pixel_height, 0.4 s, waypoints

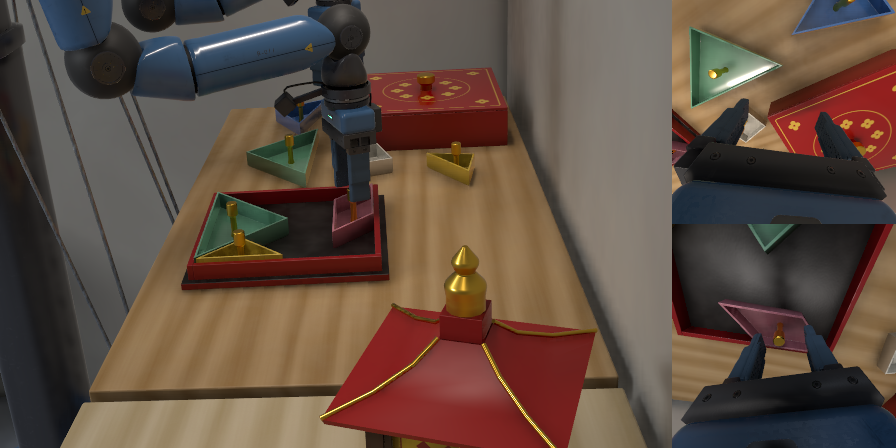R -10 503 1275, 0 100 0, -33 0 94, 55. L -24 436 1660, 0 100 0, 62 0 78, 94. Base. Camera 573, -3 40 91, 100 7 0

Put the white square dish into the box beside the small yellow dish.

R354149092500514500526 L328077124500511500500 B500500500
